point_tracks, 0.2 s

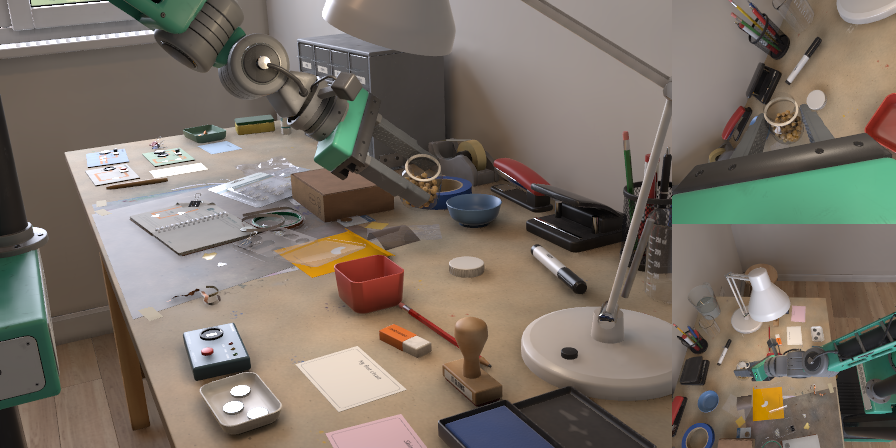R 111 -60 1000, 80 48 35, -22 79 -57, 52. Camera 403, -7 -94 -33
0: (346.8, 129.1, 0.958)
1: (424.2, 157.0, 1.021)
2: (415.6, 198.6, 0.980)

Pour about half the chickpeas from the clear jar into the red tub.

0: (327.5, 132.1, 0.941)
1: (408.1, 163.2, 0.999)
2: (393.7, 203.6, 0.970)
